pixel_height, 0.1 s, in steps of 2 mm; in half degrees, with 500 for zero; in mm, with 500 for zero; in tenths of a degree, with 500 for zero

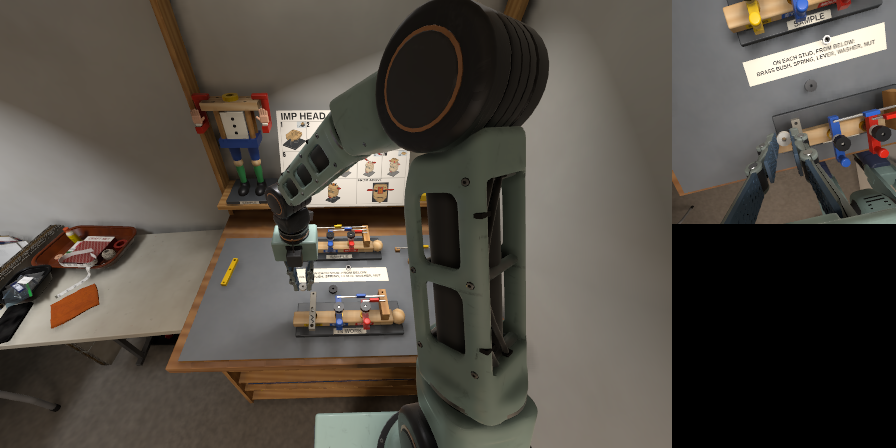R -88 577 391, 1 100 -1, 100 -1 3, 21. Base. Camera 1587, 0 68 73, 100 0 0

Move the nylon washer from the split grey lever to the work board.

R296275493501500500479
